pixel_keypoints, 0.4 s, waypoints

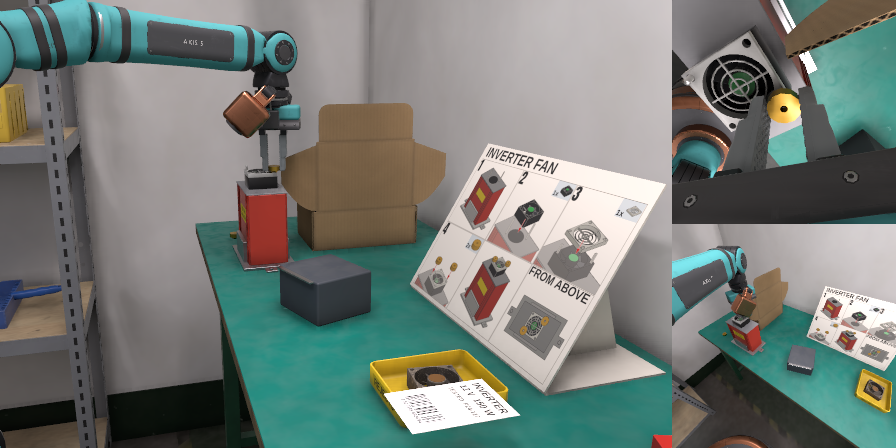R -128 -123 1300, 1 97 24, 100 -1 0, 24. Camera 411, 0 -97 -25

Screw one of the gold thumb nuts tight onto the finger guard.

R436322500431408509444411492
